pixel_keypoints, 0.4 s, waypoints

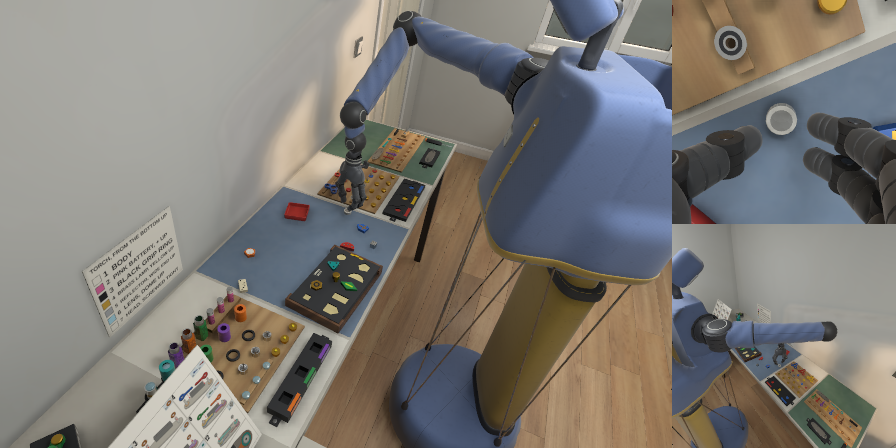R 49 -87 1724, -8 78 63, 62 53 -58, 34, tips 0 -29 177, 15 27 178, -15 27 179. Base. Camera 1901, 7 -77 -63

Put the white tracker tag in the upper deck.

R514426503508460502515468506t500500500i500500500m500500500 B500500500
